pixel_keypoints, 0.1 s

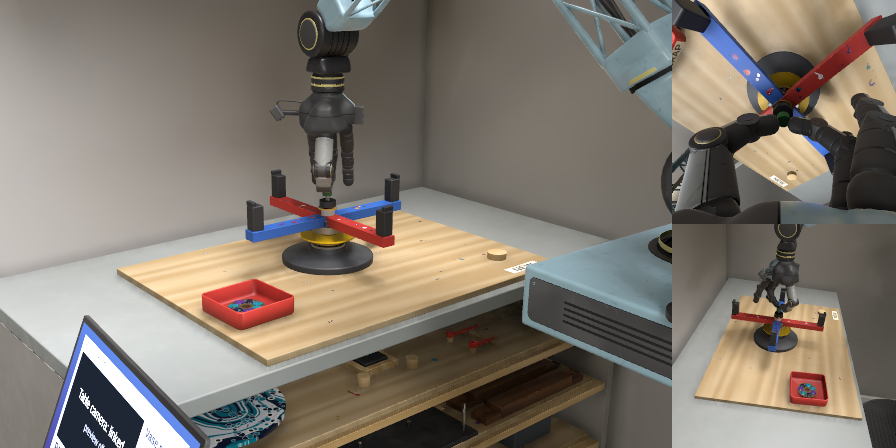R -17 -66 1610, -1 96 29, 11 -29 95, 10, tips 0 -18 159, 30 96 176, 0 15 160, -30 96 176. Camera 559, 0 -96 -29

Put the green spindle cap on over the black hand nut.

R490353501490452504491448498t500513492i500500500m500481489r500500500
